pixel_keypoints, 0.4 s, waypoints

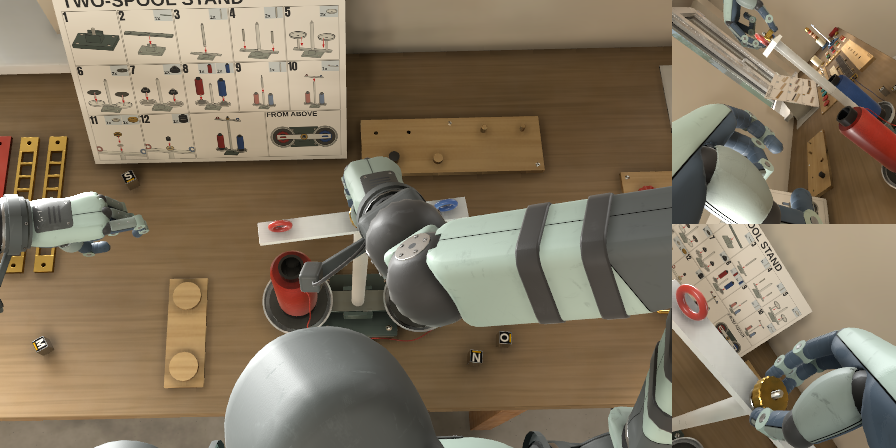R 30 -11 825, 1 35 94, -20 -92 34, 22, tips 13 21 104, 21 56 106, 5 56 105, -8 36 47. L -250 19 915, 42 22 88, -88 35 33, 23, tips 14 -14 91, 14 -64 91, 5 -36 62, -8 -34 55. Base. Camera 1935, -1 -35 -94

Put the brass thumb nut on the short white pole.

R528416501522503504529467498t501500500i500501500m500501500r500500500 L215489500274533501306513499t500500500i500500500m500500500r500500500 B500500500
